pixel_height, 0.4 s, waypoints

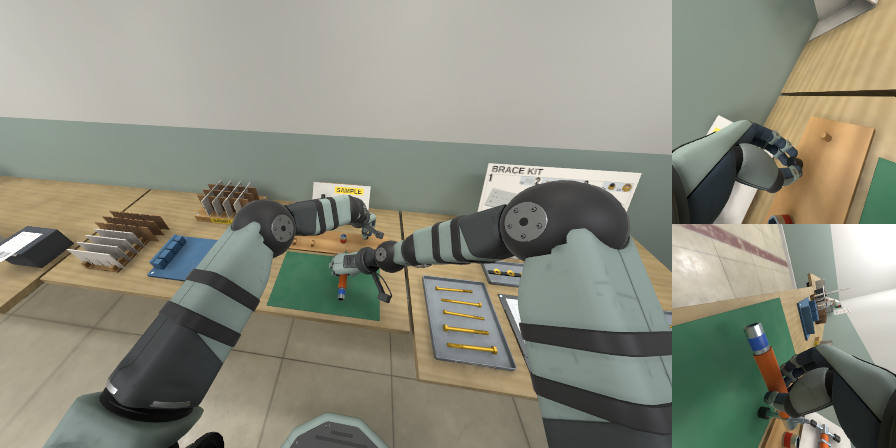R 22 555 371, 0 92 40, -100 -4 9, 16, tips 12 25 105, 18 53 105, 2 53 105, -10 50 102. L 104 556 526, 0 100 1, -50 1 -86, 9, tips 12 -27 104, 21 -49 105, 5 -49 105, -8 -35 49. Base. Camera 612, 0 69 72, 100 0 0

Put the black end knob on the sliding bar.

R343272058500500500485t501521493i500487496m501495499r500497499 L361232091499554500491t501494498i498504499m501503499r500500500 B500500500
